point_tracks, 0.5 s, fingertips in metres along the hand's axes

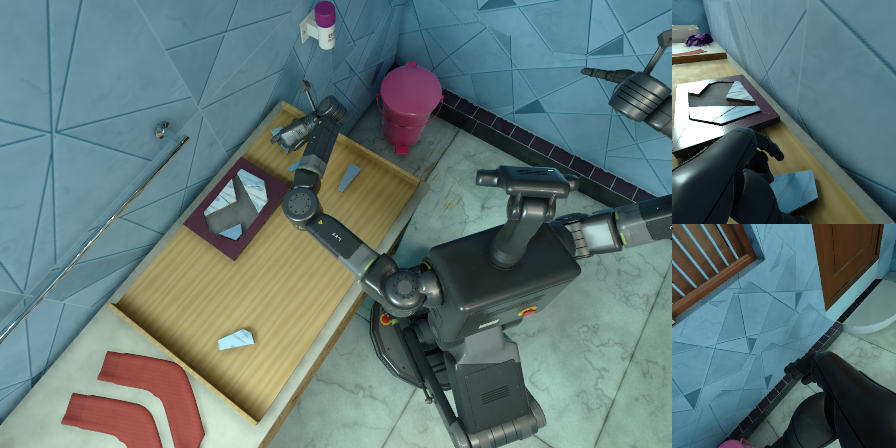R 630 -344 885, -18 -54 82, 96 7 26, 96, tips 15 -12 123, 21 106 124, 4 106 125, -13 107 122, -28 104 102. L -170 -294 1230, -39 -16 91, 74 -64 21, 48, tips 15 -3 125, 15 -90 125, 7 -44 74, -10 -40 66, -22 -39 59. Base. Camera 1103, -3 -33 -94
0: (650.5, 87.5, 0.786)
1: (586.2, 70.6, 0.870)
2: (625.3, 79.2, 0.900)
3 thumb: (0.015, -0.012, 0.123)
4 index: (0.021, 0.106, 0.124)
5 middle: (0.004, 0.106, 0.125)
6 ring: (-0.013, 0.107, 0.122)
7 little: (-0.028, 0.104, 0.102)
10: (293.2, 129.8, 1.121)
11: (290.5, 125.9, 1.237)
12: (274.1, 138.3, 1.223)
13 thumb: (0.015, -0.003, 0.125)
14 index: (0.015, -0.090, 0.125)
15 middle: (0.007, -0.044, 0.074)
16 ring: (-0.010, -0.040, 0.066)
17 little: (-0.022, -0.039, 0.059)
base: (0.000, 0.000, 0.000)

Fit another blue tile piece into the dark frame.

0: (650.3, 87.6, 0.786)
1: (586.1, 70.6, 0.870)
2: (625.1, 79.2, 0.899)
10: (293.4, 133.5, 1.136)
11: (290.2, 129.6, 1.251)
12: (275.5, 140.9, 1.238)
13 thumb: (0.015, -0.006, 0.125)
14 index: (0.015, -0.084, 0.126)
17 little: (-0.021, -0.039, 0.059)
